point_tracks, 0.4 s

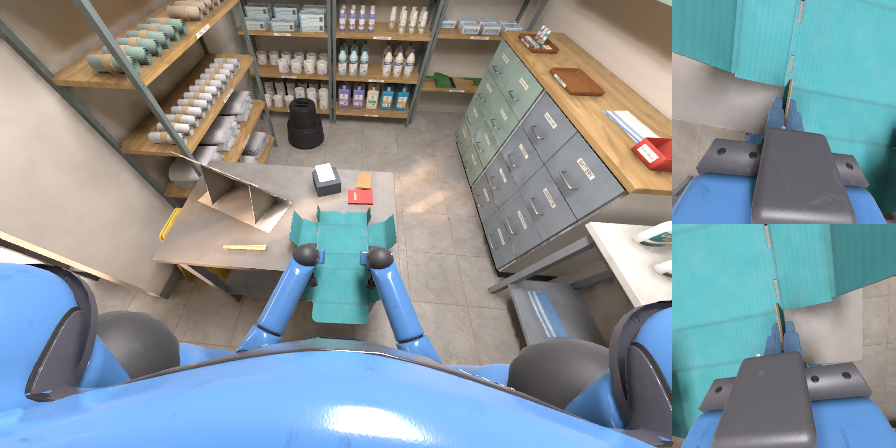R 134 134 881, 2 13 99, 100 4 -3, 6. L -85 126 888, 2 13 99, 100 3 -2, 6. Base. Camera 857, 0 -54 -84
0: (373.7, 257.8, 0.762)
1: (365.8, 256.9, 0.882)
2: (372.6, 257.2, 0.881)
10: (309.6, 255.2, 0.769)
11: (316.8, 255.0, 0.887)
12: (310.2, 254.7, 0.888)
base: (0.000, 0.000, 0.000)

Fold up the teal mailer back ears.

0: (373.3, 234.0, 0.792)
1: (366.5, 250.5, 0.889)
2: (371.5, 250.7, 0.889)
10: (311.4, 231.6, 0.799)
11: (316.4, 248.5, 0.895)
12: (311.4, 248.3, 0.896)
